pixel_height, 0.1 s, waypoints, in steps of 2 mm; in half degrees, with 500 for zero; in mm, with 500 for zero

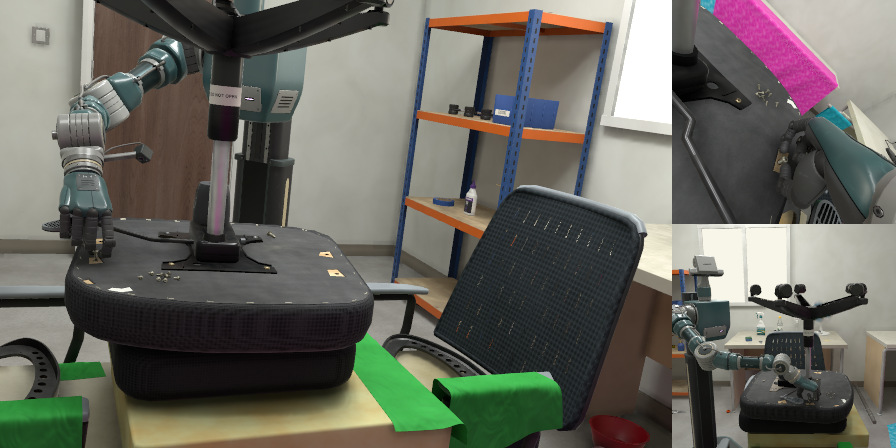R -354 323 1061, 3 100 -8, 44 -9 -89, 4, tips 13 33 106, 24 60 108, 6 44 73, -10 41 66, -21 40 60. Camera 1144, 2 21 98, 99 -11 0

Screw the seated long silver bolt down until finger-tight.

R094257411500500501496t498506499i502493498m500500500r500500499l500500500
